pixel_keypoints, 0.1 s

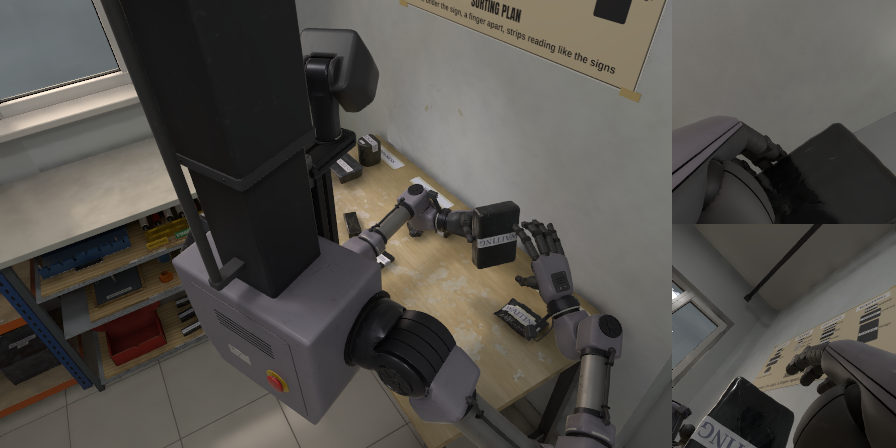R 417 66 1075, -24 -41 88, -14 -88 -45, 96, tips 15 -23 117, 27 116 118, 5 117 119, -17 117 115, -42 112 96. L 390 24 1174, 26 44 -86, -96 21 -18, 96, tips 15 15 122, 26 -103 125, 5 -101 126, -16 -102 122, -38 -95 107. Base. Camera 1075, -9 -75 -66

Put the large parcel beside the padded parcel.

R714582500t500500500i500500500m500500500r500500500l500500500 L624475500630521508667496502t501470504i498523504m499514500r501508502l500500500 B500500500
